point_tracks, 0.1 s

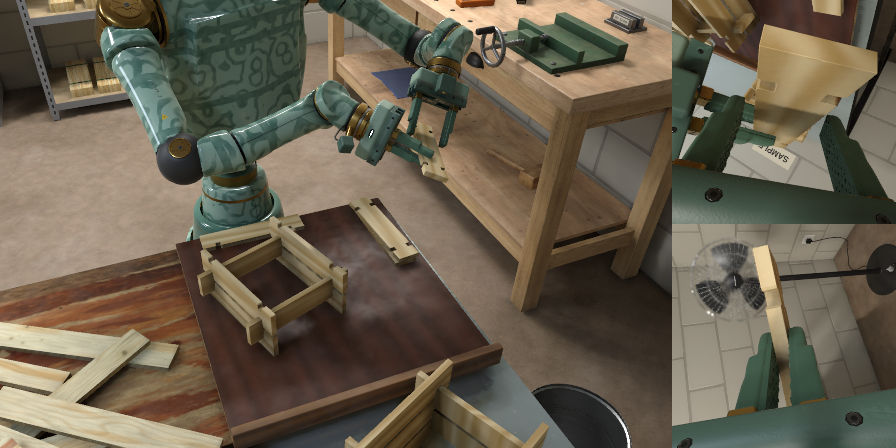R 166 -124 1165, 86 49 -11, -37 78 51, 10. L 180 -174 1226, -26 94 -21, 93 30 21, 61. Base. Camera 856, 0 -79 -61
0: (367.9, 125.9, 1.179)
1: (427.5, 149.6, 1.157)
2: (420.5, 162.8, 1.172)
10: (440.1, 79.2, 1.251)
11: (444.9, 140.8, 1.234)
12: (407.9, 127.2, 1.217)
base: (0.000, 0.000, 0.000)

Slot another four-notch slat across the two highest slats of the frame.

0: (367.6, 125.8, 1.178)
1: (426.2, 151.5, 1.159)
2: (421.3, 160.7, 1.169)
10: (440.7, 77.3, 1.252)
11: (445.6, 138.8, 1.236)
12: (408.5, 125.2, 1.219)
